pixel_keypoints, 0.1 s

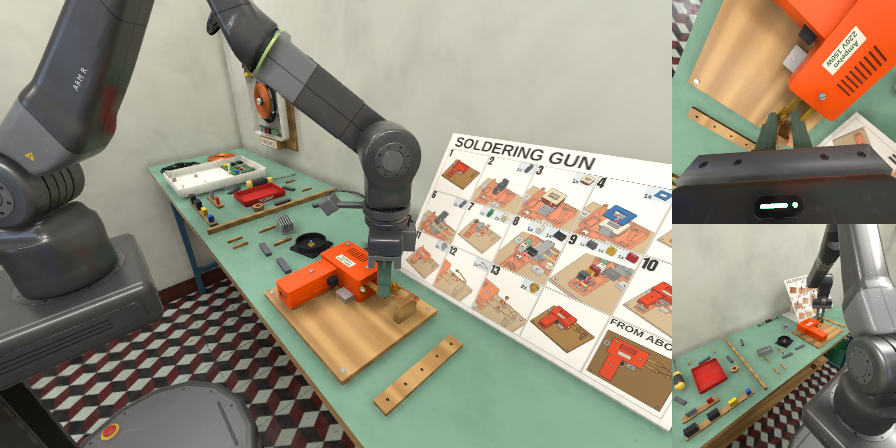R 81 102 518, 5 88 47, 16 -47 87, 18. Base. Camera 402, -5 -88 -47

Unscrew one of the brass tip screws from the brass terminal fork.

R548495500546601496547577504
